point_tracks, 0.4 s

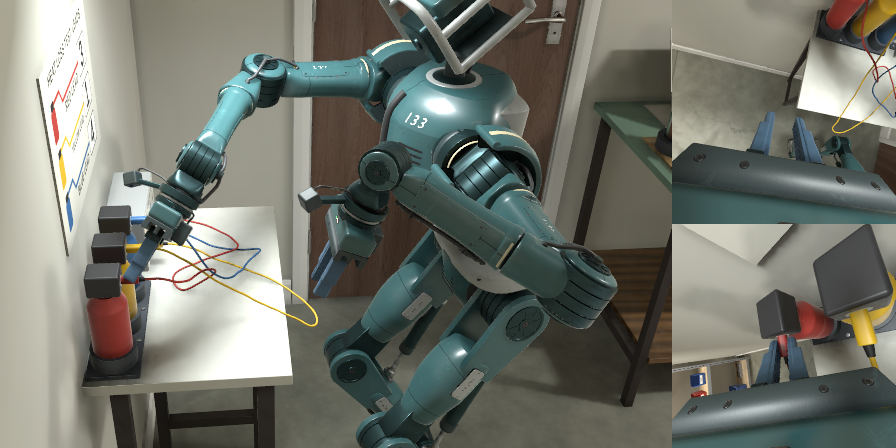R -327 80 1318, -50 86 -11, -14 5 99, 12. L -21 84 1212, -43 78 46, -11 -55 83, 27. Base. Camera 966, 3 -84 -53
0: (170.4, 208.8, 1.331)
1: (130.7, 273.0, 1.302)
2: (132.9, 272.7, 1.333)
10: (356.1, 216.4, 1.157)
11: (319.1, 270.5, 1.231)
12: (322.2, 289.7, 1.192)
base: (0.000, 0.000, 0.000)

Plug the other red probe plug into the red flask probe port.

0: (171.4, 208.2, 1.331)
1: (131.5, 272.6, 1.296)
2: (134.6, 272.1, 1.342)
10: (356.5, 215.9, 1.157)
11: (319.4, 270.1, 1.231)
12: (322.6, 289.2, 1.193)
